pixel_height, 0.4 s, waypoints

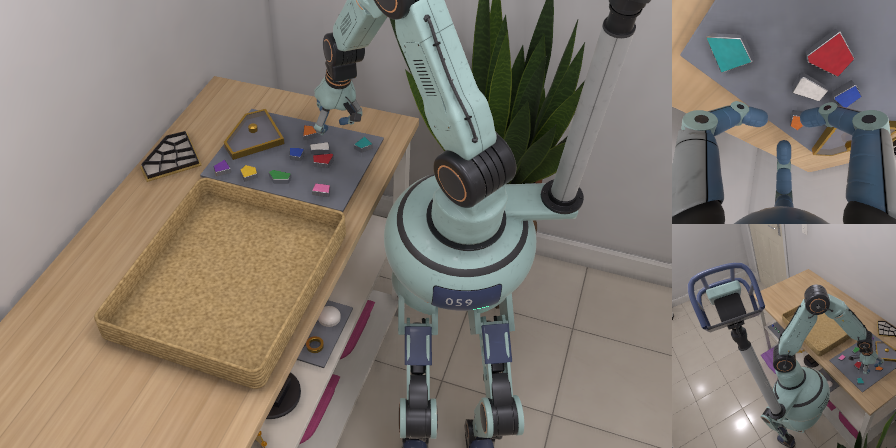R -62 1169 1520, -16 96 21, -99 -16 -3, 40, tips 0 -28 133, 24 14 132, -24 14 133. Base. Camera 1241, -3 71 71, 100 4 0

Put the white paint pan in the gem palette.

R321132062497490497499t500500500i500500500m500500500 B500500500
